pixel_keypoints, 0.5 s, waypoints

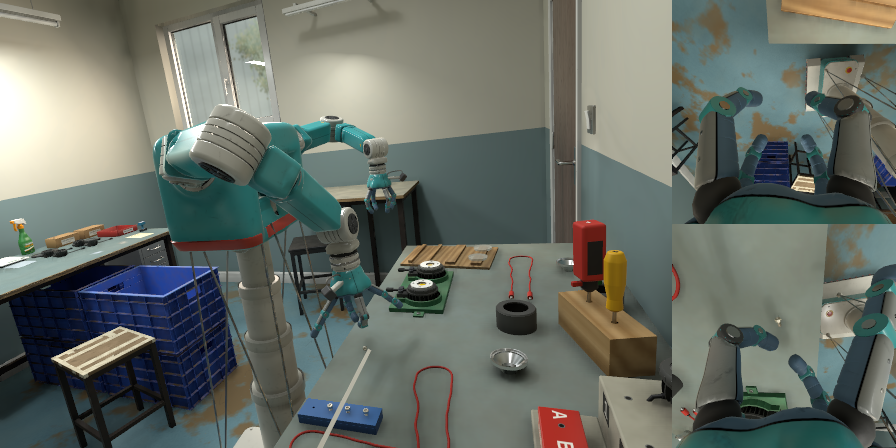R 48 208 861, 21 96 18, -30 -11 95, 20, tips 0 -17 111, 96 0 109, 0 17 111, -96 0 108. L 163 -56 1485, 12 97 23, 41 16 -90, 64, tips 0 39 123, 39 0 123, 0 -38 123, -39 0 123. Base. Camera 453, -13 -97 -23

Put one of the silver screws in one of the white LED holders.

R511569491529652503516646492t500500500i500500500m500500500r500500500 L541426500551477497537473503t500499500i500500500m500500500r499500500 B500500500
